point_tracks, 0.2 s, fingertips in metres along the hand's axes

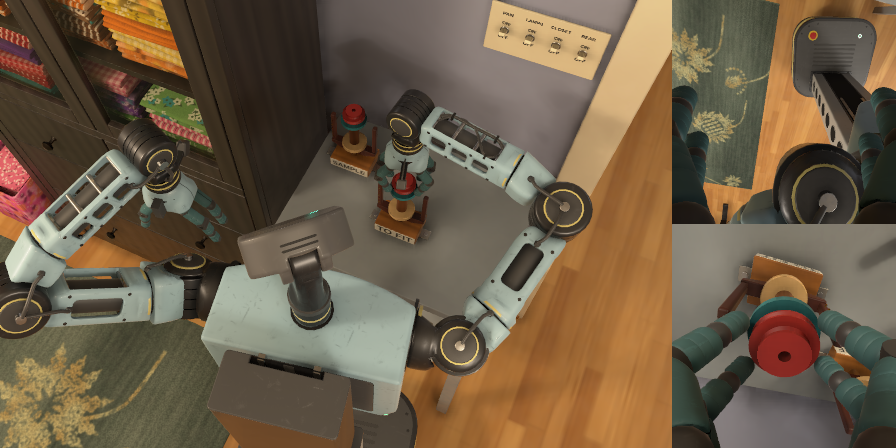R 140 -87 1383, 4 48 88, -98 -14 12, 45, tips 19 -30 131, 19 30 131, -19 31 131, -19 -31 131. L -271 -7 1198, 4 48 87, 97 19 -15, 112, tips 19 66 131, 19 -66 131, -19 -66 131, -19 66 131. Base. Camera 1361, -4 -48 -88
0: (406.5, 146.6, 1.278)
1: (418.9, 182.7, 1.379)
2: (387.6, 178.5, 1.387)
3 thumb: (0.019, -0.030, 0.131)
4 index: (0.019, 0.030, 0.131)
5 middle: (-0.019, 0.031, 0.131)
6 ring: (-0.019, -0.031, 0.131)
10: (164.6, 182.8, 1.093)
11: (217.4, 226.1, 1.187)
12: (148.0, 212.0, 1.208)
13 thumb: (0.019, 0.066, 0.131)
14 index: (0.019, -0.066, 0.131)
15 middle: (-0.019, -0.066, 0.131)
16 ring: (-0.019, 0.066, 0.131)
base: (0.000, 0.000, 0.000)

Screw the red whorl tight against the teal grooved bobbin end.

0: (406.4, 146.8, 1.278)
1: (416.9, 174.1, 1.390)
2: (389.5, 186.9, 1.378)
3 thumb: (0.019, -0.031, 0.131)
6 ring: (-0.019, -0.032, 0.131)
